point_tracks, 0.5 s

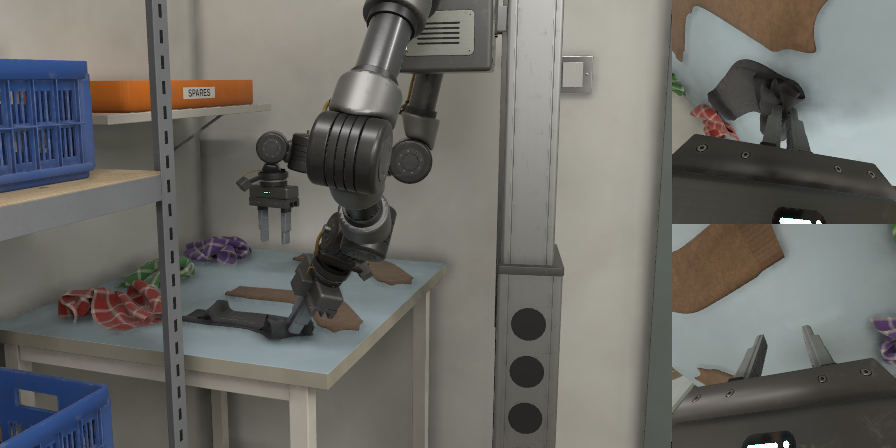R -141 30 1800, 1 98 18, -83 -9 55, 50. L -74 179 1400, -46 75 48, 26 63 -73, 9. Base. Camera 1236, -1 -98 -18
0: (272.6, 184.6, 1.778)
1: (286.2, 237.6, 1.781)
2: (262.3, 234.6, 1.820)
10: (324.1, 274.6, 1.342)
11: (295.9, 328.3, 1.389)
12: (292.3, 316.7, 1.410)
base: (0.000, 0.000, 0.000)

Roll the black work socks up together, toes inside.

0: (272.7, 184.5, 1.778)
1: (286.3, 237.6, 1.781)
2: (262.4, 234.5, 1.820)
10: (316.7, 246.7, 1.381)
11: (293.9, 308.8, 1.399)
12: (289.5, 302.0, 1.421)
